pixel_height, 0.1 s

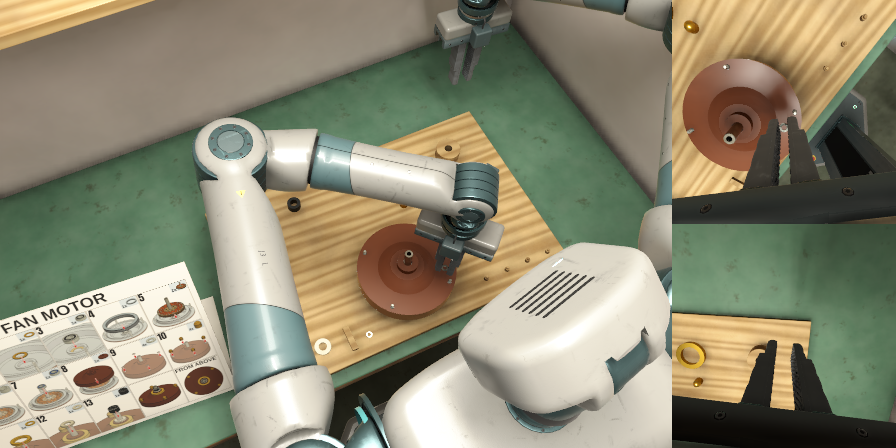R 228 952 823, 0 100 0, 95 0 33, 19. L 171 996 423, -1 100 0, 92 1 -40, 10. Base. Camera 1128, -2 89 45, 100 3 0

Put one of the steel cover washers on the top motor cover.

R459074177 L453271114500500499498 B500500500
